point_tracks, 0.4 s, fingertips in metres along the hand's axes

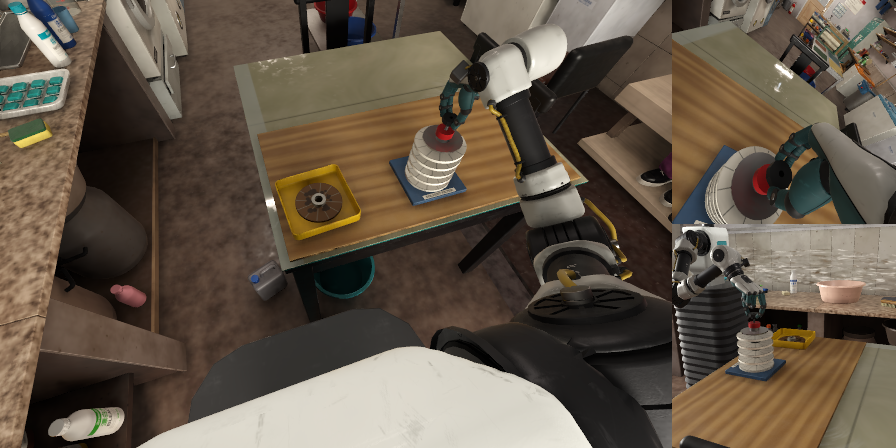R 270 -252 667, -1 51 86, -21 -84 50, 30, tips 15 21 124, 24 66 125, 7 66 125, -11 43 56, -22 42 50. Base. Camera 670, 0 -51 -86
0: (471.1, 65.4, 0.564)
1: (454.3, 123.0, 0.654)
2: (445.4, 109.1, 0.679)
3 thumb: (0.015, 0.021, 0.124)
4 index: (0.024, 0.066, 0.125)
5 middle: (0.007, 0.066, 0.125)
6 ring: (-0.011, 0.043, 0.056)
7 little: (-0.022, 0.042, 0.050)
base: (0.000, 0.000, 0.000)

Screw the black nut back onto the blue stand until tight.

0: (470.3, 67.0, 0.567)
1: (452.2, 121.8, 0.661)
2: (446.2, 112.3, 0.678)
3 thumb: (0.015, 0.033, 0.122)
4 index: (0.023, 0.061, 0.124)
5 middle: (0.006, 0.060, 0.123)
6 ring: (-0.011, 0.044, 0.055)
7 little: (-0.021, 0.041, 0.051)
